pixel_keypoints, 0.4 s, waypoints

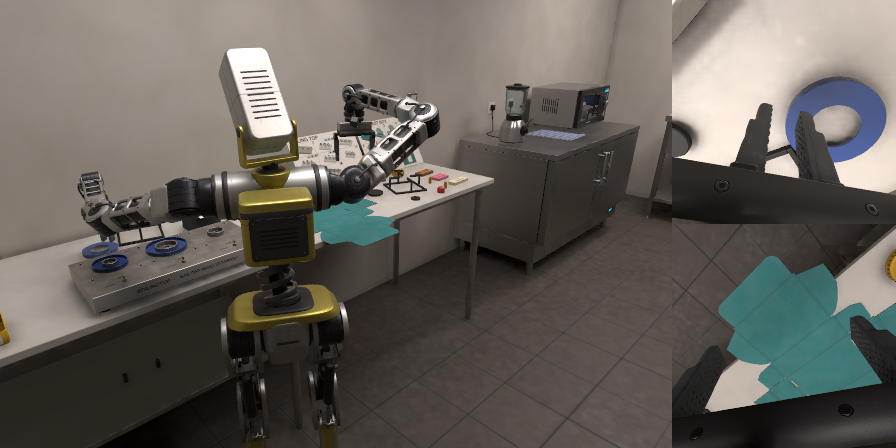R 64 -234 1596, 3 93 37, -98 10 -17, 110. L -800 48 1618, 4 90 43, -98 -6 21, 22. Base. Camera 702, -3 -93 -37

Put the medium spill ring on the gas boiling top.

R517345500 L258472496266510512278511514 B500500500
